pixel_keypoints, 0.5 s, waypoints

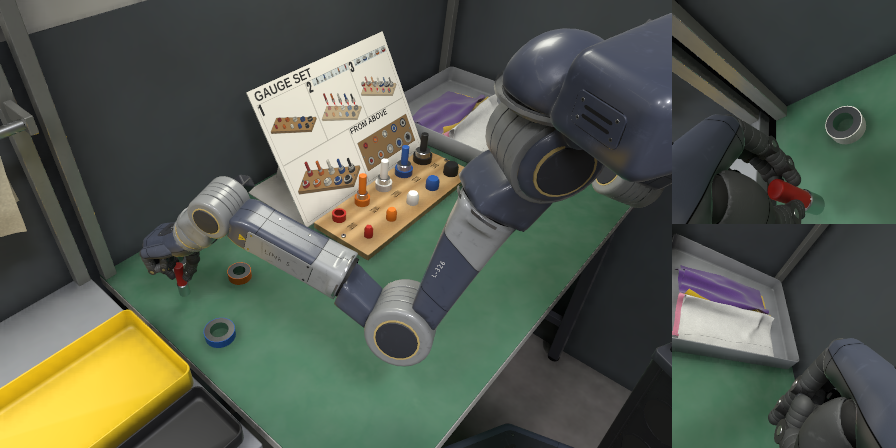R 571 -283 1115, -3 70 71, -32 -68 66, 0, tips 21 44 80, 17 48 124, 6 43 74, -10 40 66, -22 39 60. L -271 83 950, -6 74 67, 90 33 -29, 10, tips 15 -34 124, 23 -58 125, 6 -58 125, -10 -40 59, -22 -41 54. Base. Camera 1602, 0 -76 -65

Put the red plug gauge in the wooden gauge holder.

R802208500780296500774288500t500500501i500500500m500500500r500500500l499500501 L372435505384519506375512505t500486495i499505498m499508497r500499497l500498498 B500500500
